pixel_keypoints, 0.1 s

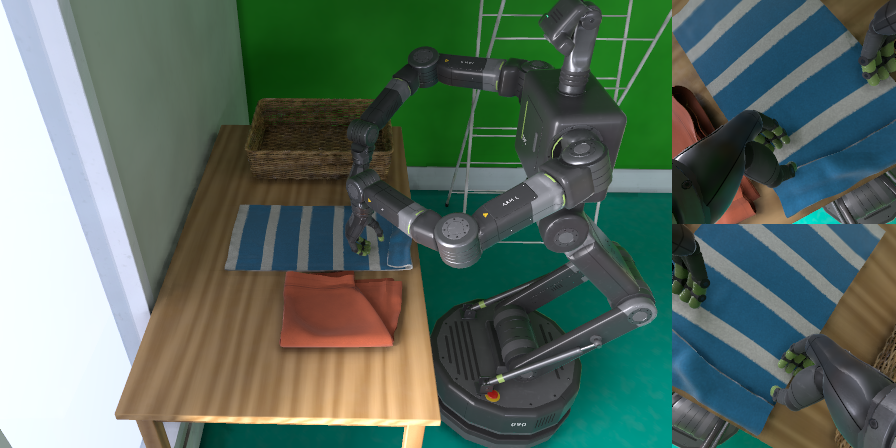R 110 -69 1755, 60 69 41, -80 50 33, 30, tips 15 24 125, 21 69 125, 4 69 126, -13 69 122, -27 71 109. L 106 47 1607, 61 57 56, 80 -42 -44, 29, tips 15 -25 124, 21 -69 125, 4 -70 125, -13 -70 122, -28 -71 109. Base. Camera 1080, 0 -78 -62

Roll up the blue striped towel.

R517419496545457497529470498t500501500i500500500m500500500r500500500l500500500 L516485494546519498533528494t500500500i500501500m500500500r500501500l500500500 B500500500
